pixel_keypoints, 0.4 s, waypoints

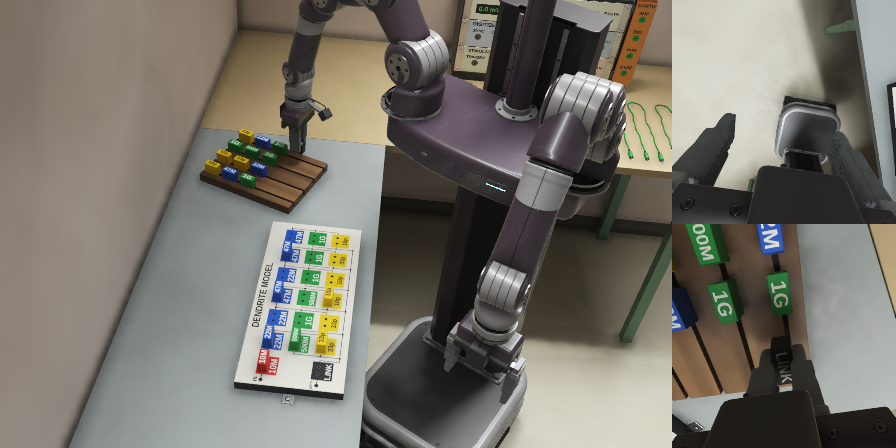R -101 -212 1996, -4 74 67, 43 -59 68, 18. L 236 254 1247, -4 74 67, -80 -43 42, 94. Base. Camera 1270, 4 -74 -67

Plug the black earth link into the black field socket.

R464334457463396461465390456 L654658500611701500671754500 B500500500
